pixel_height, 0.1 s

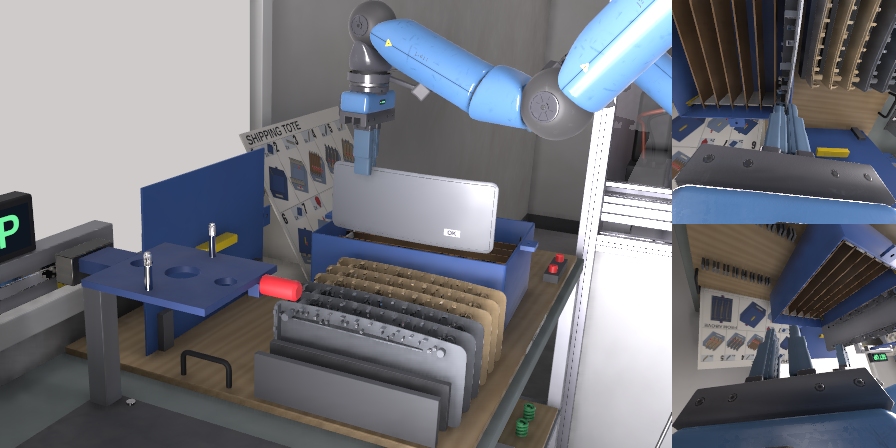R 372 241 1472, -65 75 -12, 18 0 -98, 16. L 57 285 1236, -1 100 -1, -53 -1 -85, 3. Base. Camera 549, 1 30 95, 100 -3 0

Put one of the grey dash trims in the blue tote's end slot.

R526121307 L363179241500500500497 B500500500
